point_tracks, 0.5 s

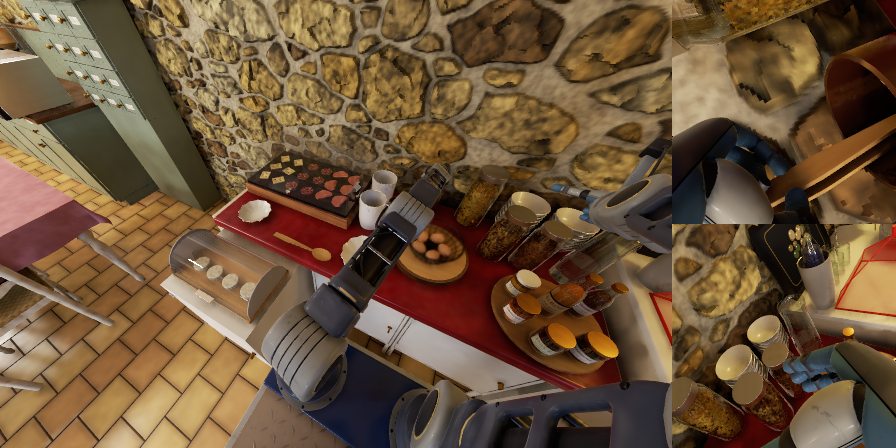R 491 -53 459, -1 -38 93, 91 39 17, 81, tips 13 -10 103, 18 89 104, 3 90 105, -11 90 102. L 423 -226 971, -16 -29 95, -98 20 -10, 7, tips 15 -25 90, 15 -51 91, 5 -37 57, -8 -35 50. Camera 768, 0 -67 -74
0: (652.4, 218.1, 0.347)
1: (556.8, 186.8, 0.450)
2: (592.3, 206.9, 0.467)
3: (0.013, -0.010, 0.103)
4: (0.018, 0.089, 0.104)
5: (0.003, 0.090, 0.105)
6: (-0.011, 0.090, 0.102)
10: (450.3, 172.8, 0.858)
11: (429.6, 171.4, 0.970)
12: (435.4, 170.3, 0.973)
13: (0.015, -0.025, 0.090)
14: (0.015, -0.051, 0.091)
15: (0.005, -0.037, 0.057)
16: (-0.008, -0.035, 0.050)

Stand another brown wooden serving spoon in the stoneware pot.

0: (652.2, 218.0, 0.348)
1: (556.7, 186.8, 0.450)
2: (592.3, 206.9, 0.467)
10: (449.6, 172.9, 0.861)
11: (428.4, 171.5, 0.972)
12: (435.5, 170.2, 0.976)
13: (0.014, -0.020, 0.091)
14: (0.015, -0.056, 0.092)
16: (-0.008, -0.035, 0.049)
